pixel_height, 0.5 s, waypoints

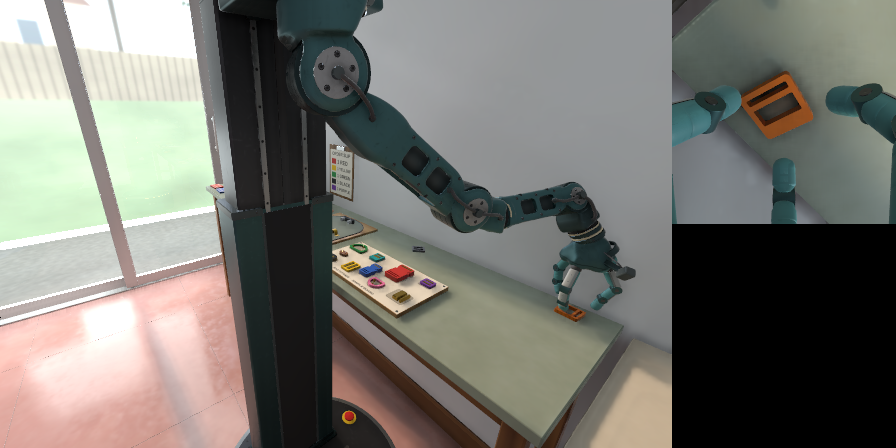R 557 419 601, 0 100 0, -88 0 48, 66, tips 0 -42 152, 36 21 152, -36 21 152. Base. Camera 463, 0 36 93, 100 0 0

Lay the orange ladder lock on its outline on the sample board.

R569308014500500500501t500500500i500500500m500500500 B500500500
